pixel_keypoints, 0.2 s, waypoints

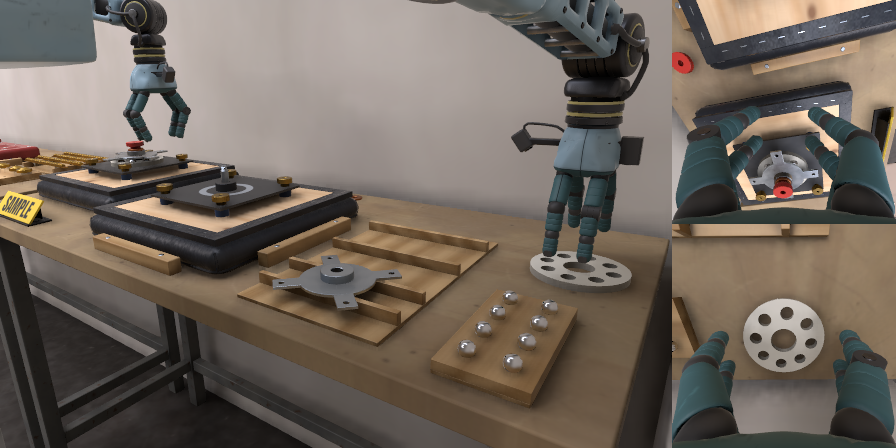R 306 12 608, 3 95 30, 60 -25 76, 112, tips 18 -66 131, 19 66 131, -19 66 131, -19 -66 131. L -361 -188 992, 3 95 30, -75 22 -62, 49, tips 18 33 131, 19 -33 131, -19 -33 131, -19 33 131. Base. Camera 255, -3 -95 -30

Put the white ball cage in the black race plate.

R754393506t500500500i500500499m500500500r500500500 L316271500306365498342360502t500500500i500500500m500500501r500500500
